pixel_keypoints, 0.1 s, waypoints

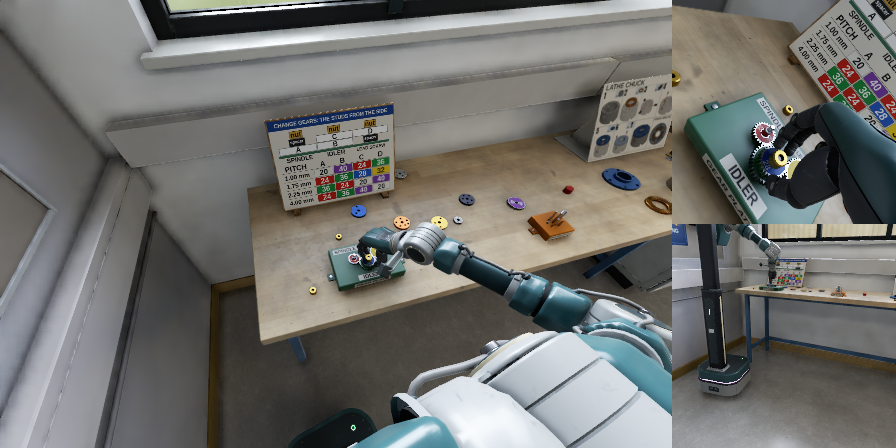R 100 98 772, -5 58 81, -67 -62 41, 29, tips 15 25 125, 24 69 125, 7 69 126, -10 40 66, -21 39 59. Base. Head -25 51. Camera 1601, 0 -62 -78

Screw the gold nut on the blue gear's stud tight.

R543511504541551510528544492t500500500i500500500m500500500r500501499l500500499 B500500499
